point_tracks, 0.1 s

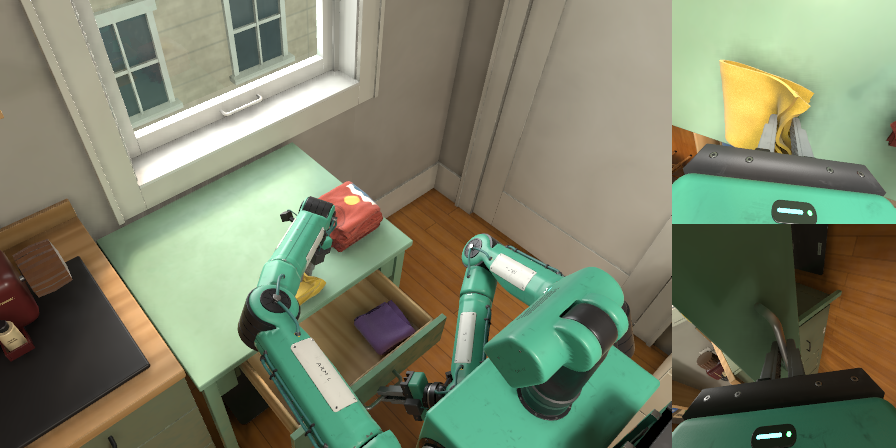R 119 417 1299, -80 13 58, 37 88 31, 10. L -86 135 1408, -19 77 61, 75 -29 60, 20. Base. Camera 1912, 1 -67 -74
0: (427.7, 396.0, 1.229)
1: (381.4, 388.2, 1.294)
2: (385.5, 397.6, 1.304)
10: (310.2, 240.0, 1.335)
11: (308.5, 271.4, 1.420)
12: (296.8, 276.5, 1.396)
base: (0.000, 0.000, 0.000)

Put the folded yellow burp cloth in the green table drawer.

0: (428.0, 395.9, 1.229)
1: (382.3, 389.6, 1.296)
2: (385.0, 396.0, 1.302)
10: (309.2, 241.1, 1.337)
11: (305.8, 273.6, 1.417)
12: (297.0, 277.3, 1.399)
